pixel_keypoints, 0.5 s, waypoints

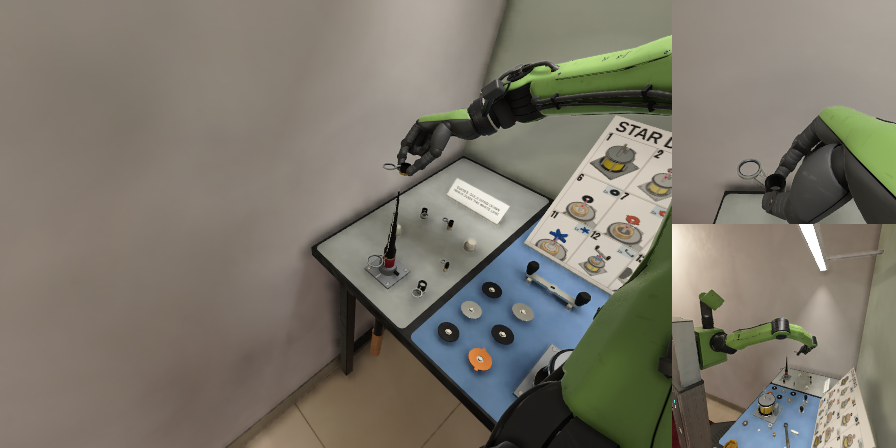R 140 -111 628, -52 79 31, -47 -57 67, 5, tips 21 33 124, 19 61 125, 6 45 63, -10 43 56. Base. Head -27 44. Camera 567, -2 -71 -70

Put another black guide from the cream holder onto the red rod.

R592307416573413396563409389t501523491i501477490m500500501r500499501 B500500500
